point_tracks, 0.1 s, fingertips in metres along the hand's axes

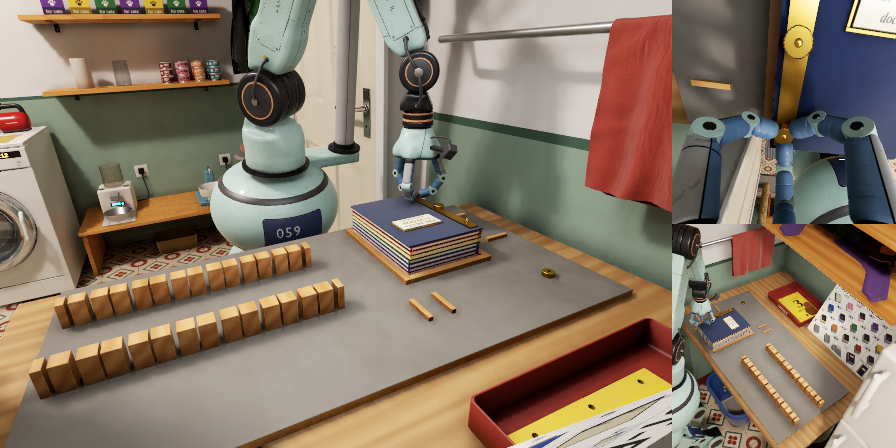R 167 -56 838, 4 91 40, -100 5 0, 14, tips 0 -15 132, 13 7 132, -13 8 132. Base. Camera 363, -4 -92 -40
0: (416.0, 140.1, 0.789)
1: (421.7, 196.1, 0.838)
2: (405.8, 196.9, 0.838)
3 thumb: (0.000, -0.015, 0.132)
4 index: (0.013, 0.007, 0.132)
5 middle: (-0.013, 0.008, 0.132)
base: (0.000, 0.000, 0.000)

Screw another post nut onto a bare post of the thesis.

0: (416.1, 140.1, 0.789)
1: (418.5, 196.2, 0.838)
2: (409.1, 196.6, 0.838)
3 thumb: (0.000, -0.016, 0.132)
4 index: (0.014, 0.007, 0.132)
5 middle: (-0.014, 0.008, 0.132)
